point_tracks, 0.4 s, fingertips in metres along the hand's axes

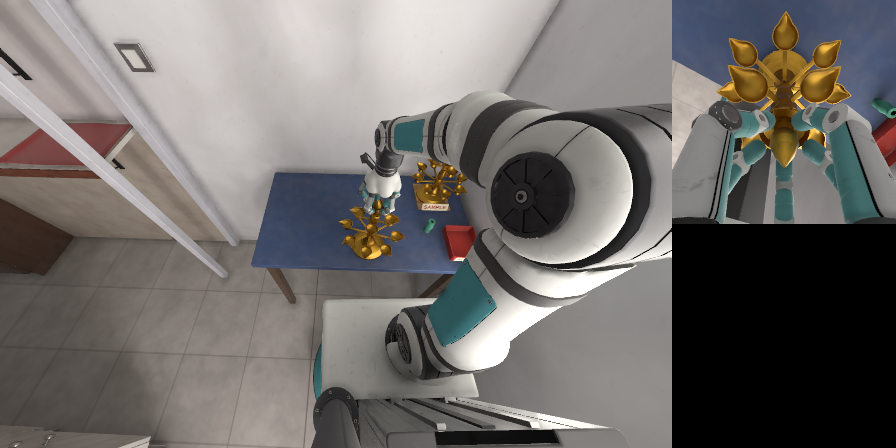R 134 -62 726, 1 56 83, 91 34 -23, 38, tips 0 -27 146, 25 -9 146, 16 22 147, -15 22 146, -26 -8 146. Base. Camera 846, 0 -55 -83
0: (382.7, 176.8, 0.626)
1: (367.9, 200.9, 0.733)
2: (385.0, 206.6, 0.719)
3 thumb: (0.000, -0.027, 0.146)
4 index: (0.025, -0.009, 0.146)
5 middle: (0.016, 0.022, 0.147)
6 ring: (-0.015, 0.022, 0.146)
7 little: (-0.026, -0.008, 0.146)
base: (0.000, 0.000, 0.000)

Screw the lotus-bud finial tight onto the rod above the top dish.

0: (384.8, 167.8, 0.600)
1: (365.2, 192.9, 0.709)
2: (390.9, 201.3, 0.689)
3 thumb: (0.000, -0.041, 0.146)
4 index: (0.039, -0.012, 0.146)
5 middle: (0.025, 0.033, 0.147)
6 ring: (-0.025, 0.033, 0.146)
7 little: (-0.039, -0.013, 0.146)
